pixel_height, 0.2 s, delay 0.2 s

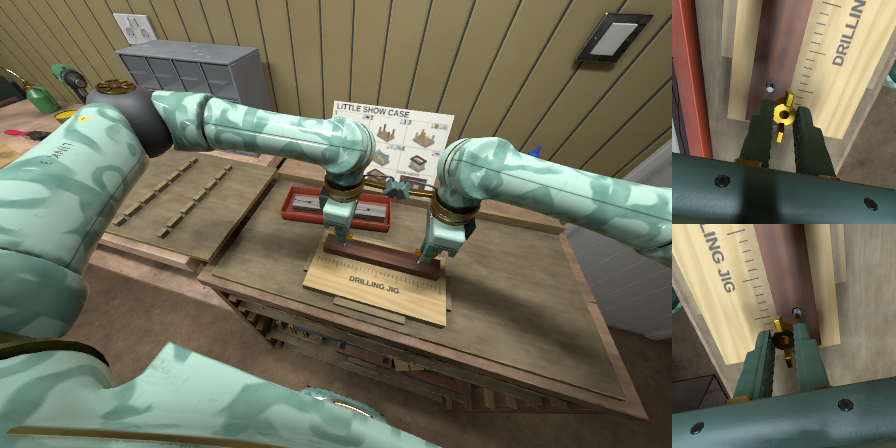R 188 394 254, 0 100 -1, 29 1 96, 18. L 16 394 305, 1 100 -1, -29 -1 -96, 18. Base. Head 17 50. Camera 524, 0 77 64, 100 0 0

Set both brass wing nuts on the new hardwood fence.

R426244130501500500482 L345226130501500500482 B500500500
